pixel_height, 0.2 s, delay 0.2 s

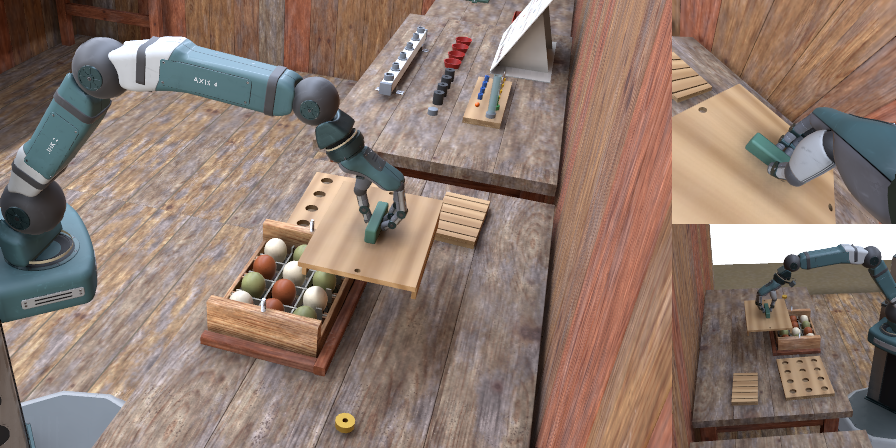R 111 675 1085, 2 100 6, 96 0 -29, 15, tips 16 31 124, 21 60 126, 4 61 125. Base. Camera 858, 3 54 84, 100 -6 0

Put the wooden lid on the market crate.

R377216183500500500485t502517495i499489496m500495498 B458500504
